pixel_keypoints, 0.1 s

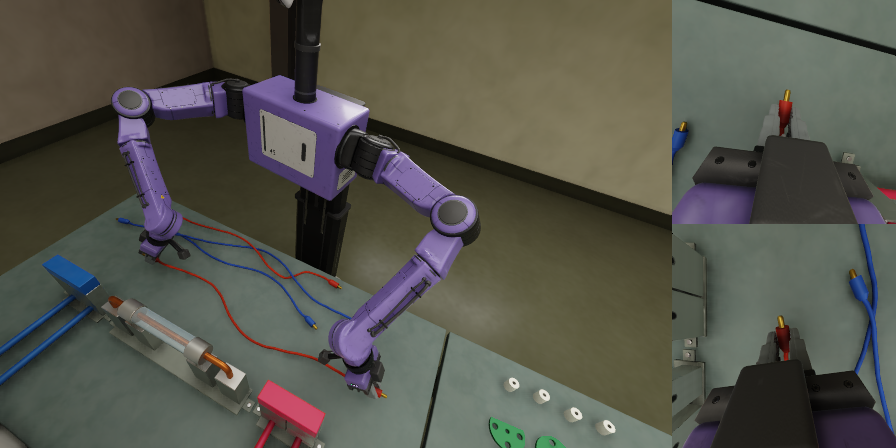R -581 104 966, -54 53 66, 21 -67 71, 19. L 92 410 759, 30 79 53, -40 61 -68, 17. Base. Camera 876, 12 -71 -70

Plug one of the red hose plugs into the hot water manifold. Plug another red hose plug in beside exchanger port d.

R320515475312552476314544463 L517690483526743481531733465 B500500500
